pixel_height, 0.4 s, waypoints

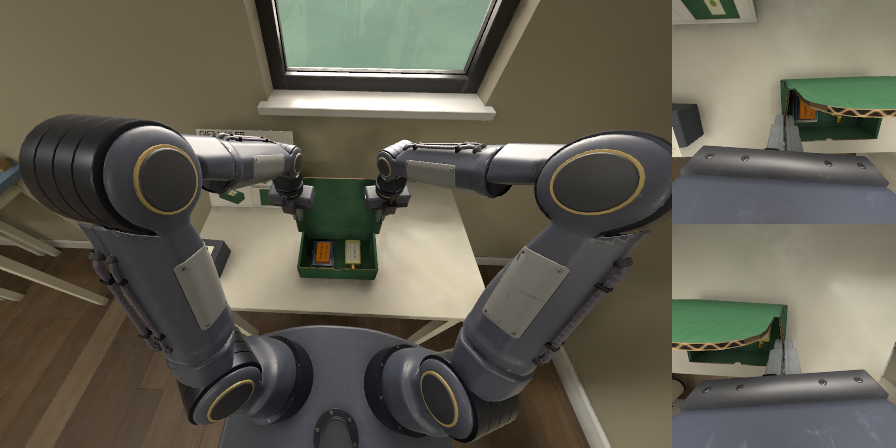R 130 541 418, 0 100 9, 99 -1 11, 2. L -113 542 422, 1 100 9, 99 0 -16, 2. Base. Head 3 54. Camera 748, 0 81 59, 100 0 0

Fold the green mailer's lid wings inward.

R376216208500519500540 L300215207499480500540 E500500
